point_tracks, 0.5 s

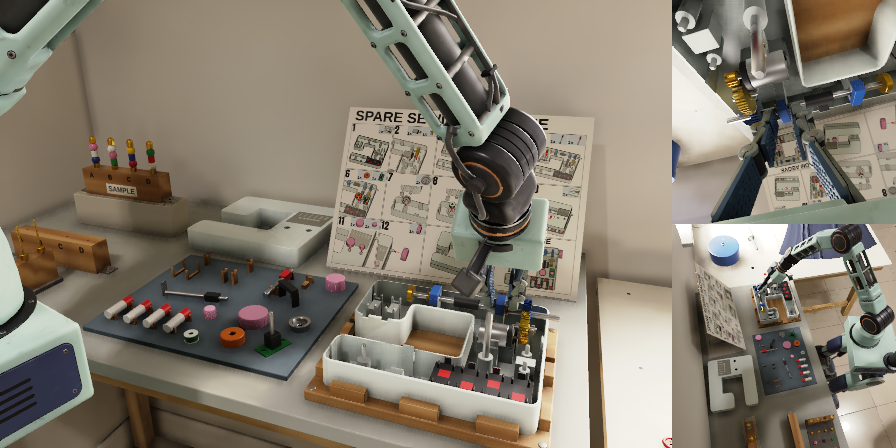R 219 93 739, 24 56 79, -93 -11 36, 19. Base. Camera 449, -2 -93 -37
0: (499.1, 245.1, 0.644)
1: (515.3, 295.3, 0.732)
2: (485.0, 290.8, 0.746)
base: (0.000, 0.000, 0.000)

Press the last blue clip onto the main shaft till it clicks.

0: (507.9, 204.5, 0.681)
1: (517.2, 284.4, 0.737)
2: (487.0, 279.9, 0.751)
